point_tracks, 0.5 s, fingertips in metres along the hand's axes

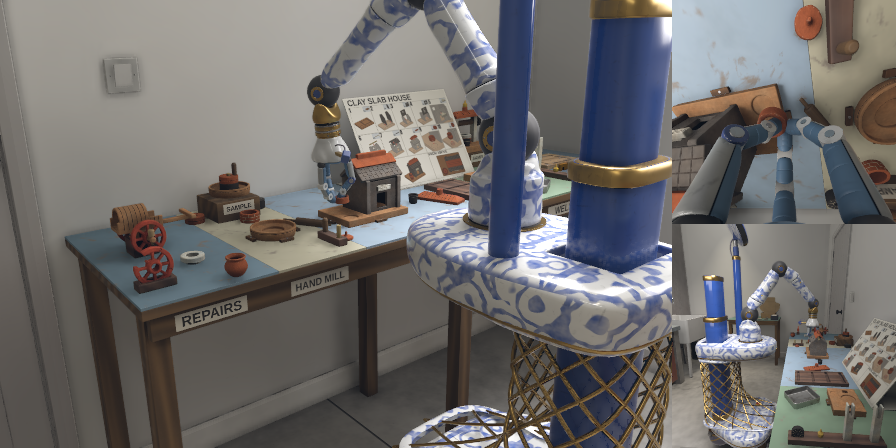R -2 -65 1478, 11 94 34, -99 6 14, 1, tips 0 -9 146, 7 5 145, -7 5 145. Base. Camera 442, -3 -96 -29
0: (328.9, 147.0, 1.437)
1: (338.7, 195.5, 1.476)
2: (329.9, 196.1, 1.479)
3 thumb: (0.000, -0.009, 0.146)
4 index: (0.007, 0.005, 0.145)
5 middle: (-0.007, 0.005, 0.145)
base: (0.000, 0.000, 0.000)

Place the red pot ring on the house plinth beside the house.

0: (336.3, 156.2, 1.455)
1: (349.6, 203.7, 1.493)
2: (333.0, 204.7, 1.499)
3 thumb: (0.000, 0.015, 0.131)
4 index: (-0.014, -0.015, 0.125)
5 middle: (0.013, -0.014, 0.126)
